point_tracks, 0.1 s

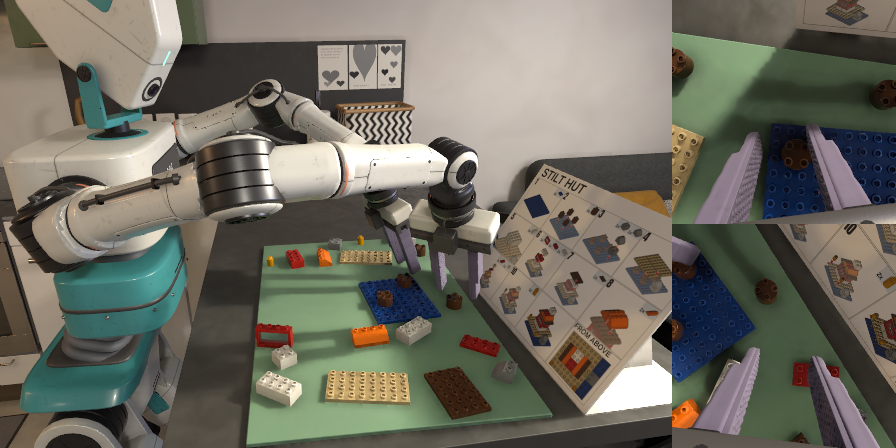R 213 107 806, 21 74 64, 84 19 -51, 48. L 156 83 1009, 36 80 49, 41 33 -85, 44. Base. Camera 1415, -2 -93 -37
0: (453.2, 234.5, 0.730)
1: (438.1, 279.3, 0.823)
2: (476.1, 289.5, 0.789)
10: (389.9, 216.9, 0.950)
11: (414.5, 267.0, 0.981)
12: (398.6, 255.2, 1.036)
base: (0.000, 0.000, 0.000)

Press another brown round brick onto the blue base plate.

0: (453.3, 229.3, 0.767)
1: (438.8, 272.9, 0.860)
2: (475.2, 282.3, 0.826)
10: (393.8, 203.0, 0.991)
11: (417.1, 252.4, 1.018)
12: (403.7, 241.4, 1.075)
